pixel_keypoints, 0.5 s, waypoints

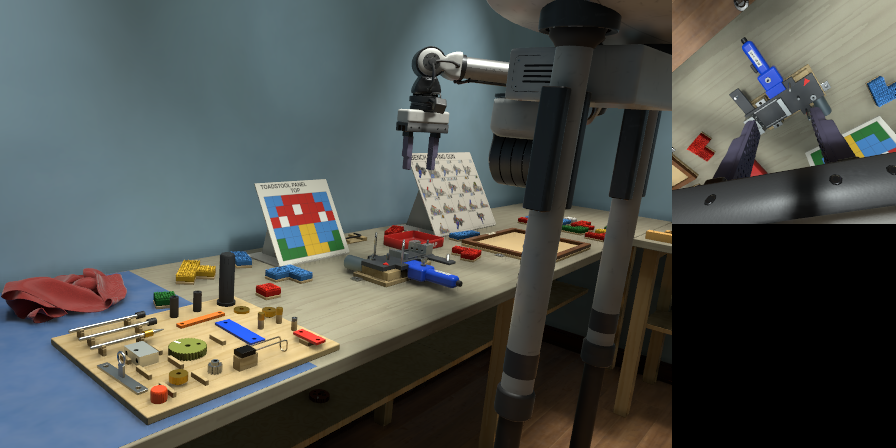R 189 -135 1264, -6 98 20, -89 3 -45, 55. Base. Camera 397, 7 -98 -20

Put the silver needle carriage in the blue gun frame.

R504351441517437433483435452 B500500500
